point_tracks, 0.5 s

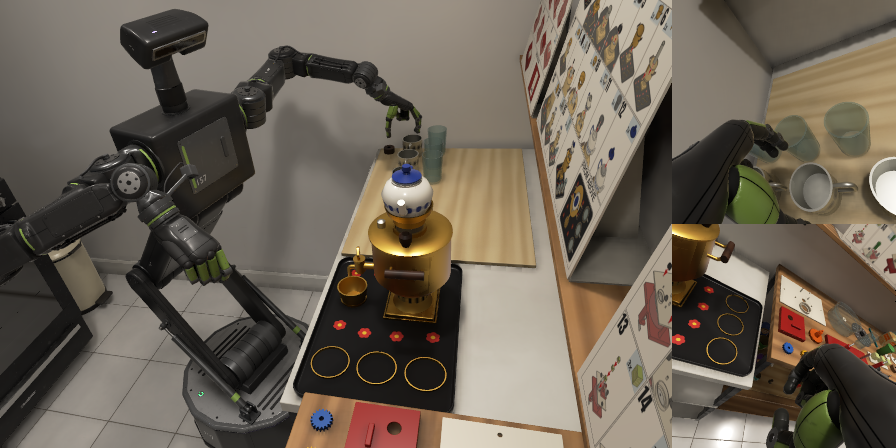R -231 104 909, 12 82 56, 83 23 -51, 8, tips 17 31 106, 18 64 108, 7 43 74, -10 41 66, -22 39 60. L 219 -303 1591, 12 87 47, -97 20 -12, 81, tips 15 1 124, 24 -94 125, 6 -95 125, -10 -40 66, -22 -39 59. Base. Camera 827, -12 -82 -56
0: (193.3, 226.5, 0.842)
1: (206.2, 276.6, 0.916)
2: (216.5, 280.9, 0.902)
3: (0.017, 0.031, 0.106)
4: (0.018, 0.064, 0.108)
5: (0.007, 0.043, 0.074)
6: (-0.010, 0.041, 0.066)
7: (-0.022, 0.039, 0.060)
10: (399.7, 93.7, 1.535)
11: (387.2, 133.1, 1.585)
12: (416.6, 127.6, 1.597)
13: (0.015, 0.001, 0.124)
14: (0.024, -0.094, 0.125)
15: (0.006, -0.095, 0.125)
16: (-0.010, -0.040, 0.066)
17: (-0.022, -0.039, 0.059)
base: (0.000, 0.000, 0.000)

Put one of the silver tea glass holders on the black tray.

0: (193.6, 226.7, 0.843)
1: (206.4, 276.8, 0.917)
2: (216.7, 281.1, 0.903)
3: (0.017, 0.031, 0.107)
4: (0.018, 0.063, 0.108)
7: (-0.021, 0.039, 0.060)
10: (409.3, 84.3, 1.615)
11: (396.4, 121.3, 1.673)
12: (423.7, 115.7, 1.688)
15: (0.006, -0.094, 0.125)
16: (-0.010, -0.040, 0.065)
